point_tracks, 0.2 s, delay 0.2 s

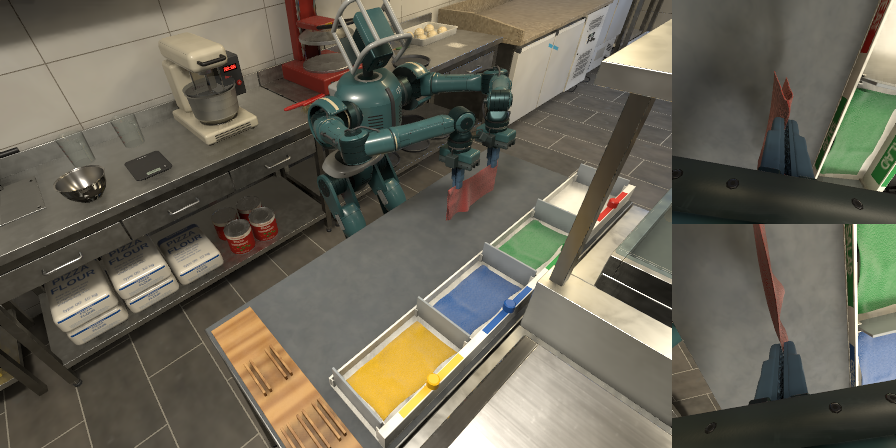R 377 -124 1157, 14 80 59, 63 39 -67, 2. L 514 -201 1226, 15 79 60, 62 40 -68, 2. Base. Camera 876, -9 -75 -65
0: (458.5, 147.7, 1.087)
1: (453.4, 181.9, 1.165)
2: (459.5, 184.2, 1.150)
10: (495.1, 127.7, 1.155)
11: (494.1, 163.0, 1.219)
12: (488.0, 161.1, 1.234)
base: (0.000, 0.000, 0.000)

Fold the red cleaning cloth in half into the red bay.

0: (460.0, 146.6, 1.081)
1: (454.7, 181.1, 1.160)
2: (461.5, 183.5, 1.143)
10: (496.2, 126.4, 1.149)
11: (496.1, 162.1, 1.211)
12: (489.0, 159.9, 1.229)
